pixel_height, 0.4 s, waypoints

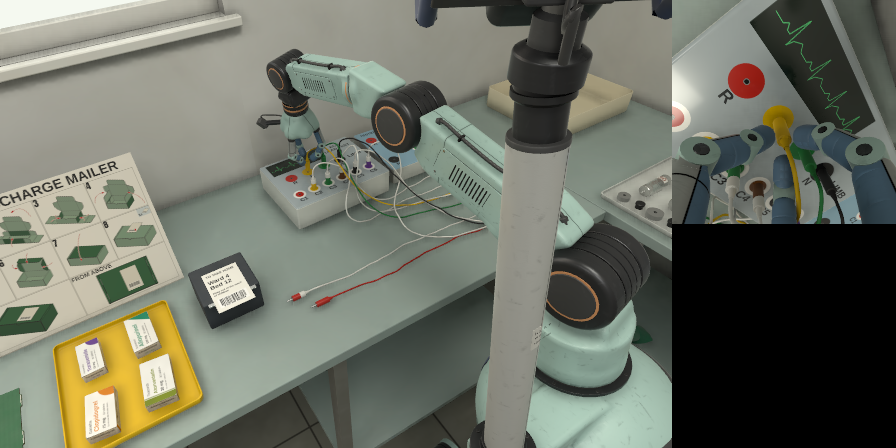R -117 661 1038, 4 98 17, 54 -17 83, 18, tips 0 -17 147, 15 8 147, -15 9 147. Base. Camera 785, -4 65 76, 100 6 0

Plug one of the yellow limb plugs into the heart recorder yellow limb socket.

R305155125501500500485t500507500i493496500m507496500 B500500500
